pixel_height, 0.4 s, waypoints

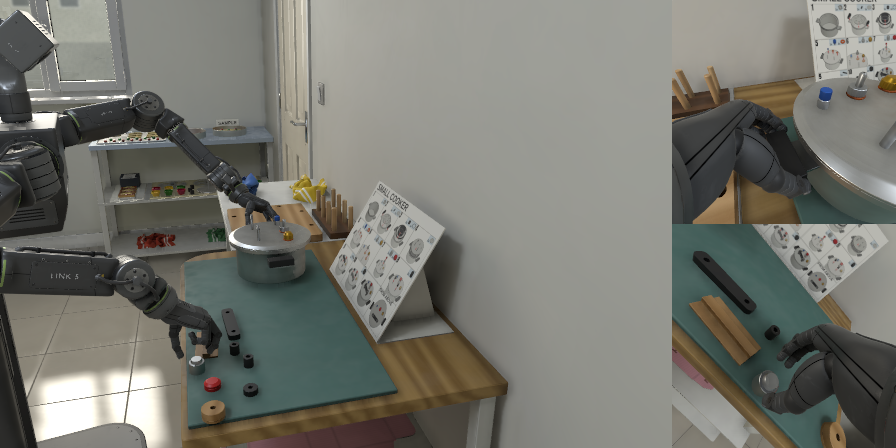R -268 566 897, 0 100 0, 91 0 42, 41, tips 12 12 105, 20 67 106, 5 66 106, -8 34 55, -18 33 50. L -215 531 1492, 18 77 -62, -96 0 -27, 61, tips 12 -3 105, 17 -76 105, 3 -76 106, -11 -76 102, -23 -77 91. Base. Camera 624, 0 33 94, 100 0 0

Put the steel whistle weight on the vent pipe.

R196363026500500500499t500500500i500500500m500500500r500500499l500500499 L261226092500500500485t502493500i500501500m500501499r501500500l499500500 B500500500
